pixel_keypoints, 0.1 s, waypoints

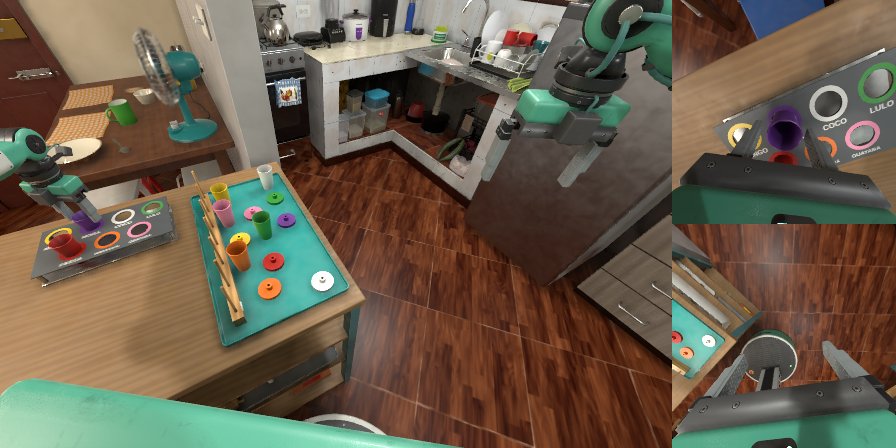R 307 -79 425, 0 69 72, 99 9 -9, 110. L -680 -21 712, 0 70 72, 100 6 -6, 62. Base. Camera 578, 0 -69 -72

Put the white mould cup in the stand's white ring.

R738310500647421500732430500 L209428488259484489231482490 B500500500
